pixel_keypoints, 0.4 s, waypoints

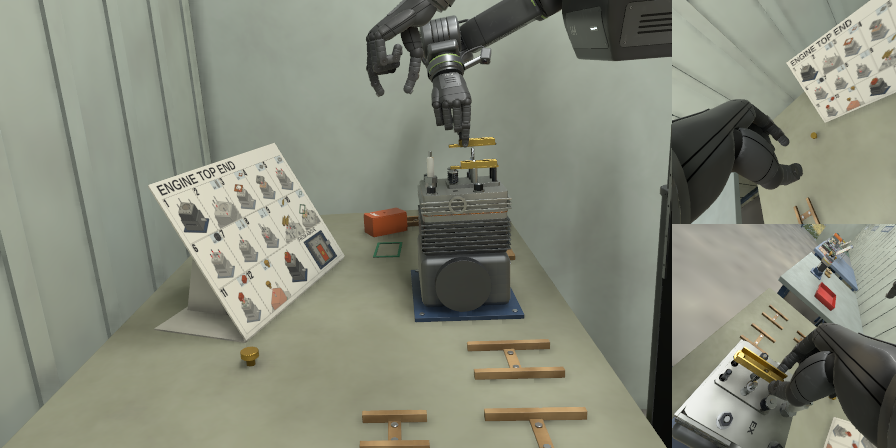R 222 -146 1025, 17 95 26, -9 28 -96, 3, tips 12 29 104, 13 51 105, 6 38 53, -8 35 47, -18 35 43. L 80 -188 808, 8 96 27, 99 -5 -11, 14, tips 12 -21 104, 12 -59 106, 5 -37 62, -8 -33 56, -18 -33 50. Base. Camera 1184, -8 -96 -27

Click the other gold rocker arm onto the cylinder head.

R620277518625381506626382511t501513495i502486495m500500500r500500500l500500500 L551156500571293500542295501t500500500i500501500m500500500l500500499 B500501500
